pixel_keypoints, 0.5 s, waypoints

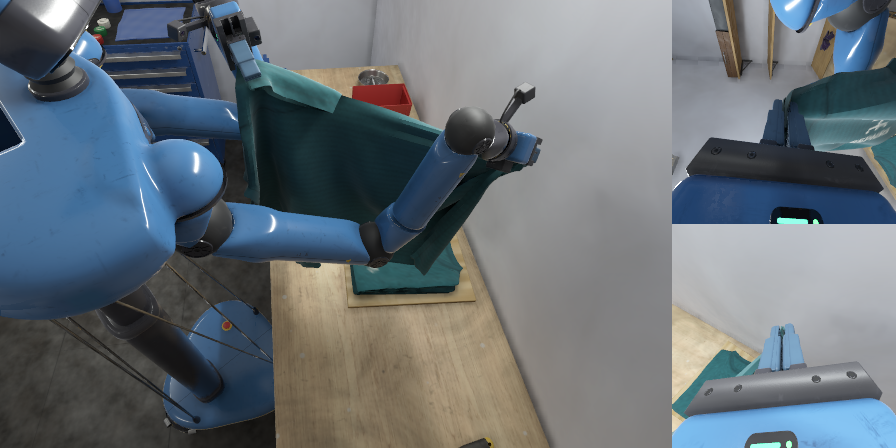R 379 -137 740, 76 4 65, 60 35 -72, 6. L -141 -247 630, 42 84 -34, -1 38 92, 8. Base. Camera 1991, 3 -58 -81

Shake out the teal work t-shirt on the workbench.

R662378500686392497696396503 L392208500416286496414270503 B500500500
